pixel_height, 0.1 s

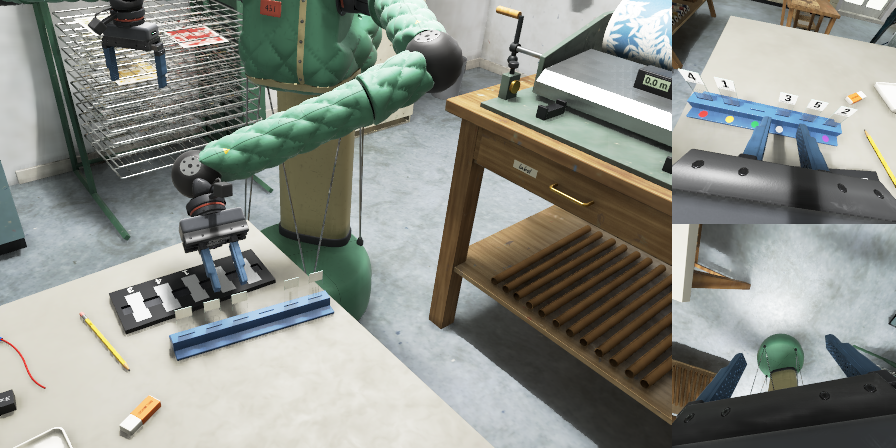R -426 475 1269, 0 100 0, -96 0 29, 110. L -160 647 779, 36 57 -74, -90 0 -44, 36. Camera 717, 2 56 83, 100 -4 0

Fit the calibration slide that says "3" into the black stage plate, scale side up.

R137077241500500500500 L229279070
